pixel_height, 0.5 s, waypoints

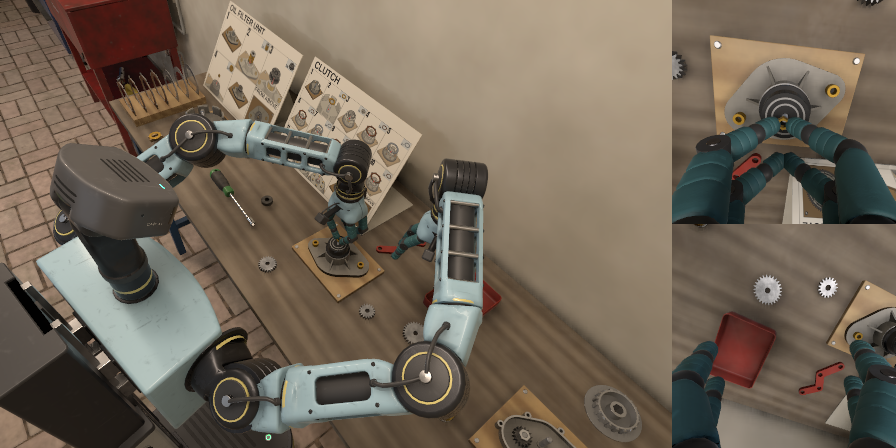R 221 670 477, 0 100 0, -88 0 48, 112, tips 19 -66 131, 19 66 131, -19 66 131, -19 -66 131. L 59 757 613, 0 100 1, -68 -1 73, 4, tips 18 9 131, 19 -11 131, -19 -5 130, -19 5 130. Base. Camera 850, 4 76 65, 100 -5 0

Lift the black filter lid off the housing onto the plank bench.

R429260181500500500500t500500500i500500500m500500500r500500500 L345229105500500500497t500485492i500522489m500519489r500480488 B500500500
